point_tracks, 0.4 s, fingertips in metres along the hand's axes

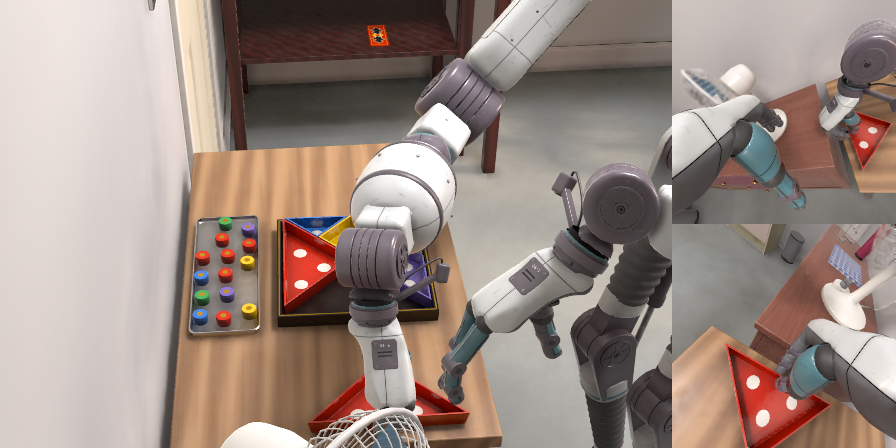R 77 276 1451, -1 64 77, 7 76 -64, 2, tips 22 45 153, 30 67 155, 6 67 154. L 202 170 1231, 1 79 61, 91 -26 31, 119, tips 21 13 152, 30 -130 154, 6 -130 154. Base. Camera 1132, -1 -79 -61
0: (392.8, 371.2, 1.359)
1: (387.9, 408.9, 1.458)
2: (389.5, 422.5, 1.444)
3 thumb: (0.022, 0.045, 0.153)
4 index: (0.030, 0.067, 0.155)
5 middle: (0.006, 0.067, 0.154)
10: (510.1, 288.6, 1.158)
11: (549.7, 346.3, 1.253)
12: (451.0, 380.6, 1.209)
13 thumb: (0.021, 0.013, 0.152)
14 index: (0.030, -0.130, 0.154)
15 middle: (0.006, -0.130, 0.154)
base: (0.000, 0.000, 0.000)

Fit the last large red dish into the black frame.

0: (392.8, 369.7, 1.358)
1: (387.9, 408.2, 1.456)
2: (389.4, 420.5, 1.443)
3 thumb: (0.023, 0.063, 0.146)
4 index: (0.029, 0.054, 0.150)
5 middle: (0.007, 0.062, 0.151)
10: (510.3, 288.3, 1.158)
11: (549.8, 346.1, 1.253)
12: (451.1, 380.3, 1.209)
